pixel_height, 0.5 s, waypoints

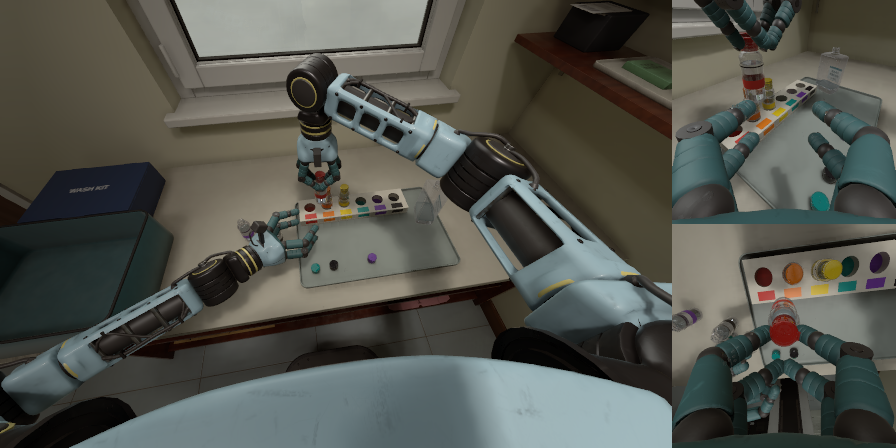R -39 396 389, -1 100 -1, 100 1 6, 17, tips 19 -16 130, 19 17 130, -19 5 126, -19 -5 126. L -79 457 299, 69 20 70, 72 -1 -70, 52, tips 18 34 131, 19 -34 131, -19 -34 131, -19 34 131. Base. Head -8 56. Camera 603, 0 83 56, 100 0 0

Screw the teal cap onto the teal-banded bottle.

R304188139501529501485t501522489i500466480m500480488r500521487 L252248115503492497500t500500500i500500500m500500500r500501500 B500500500
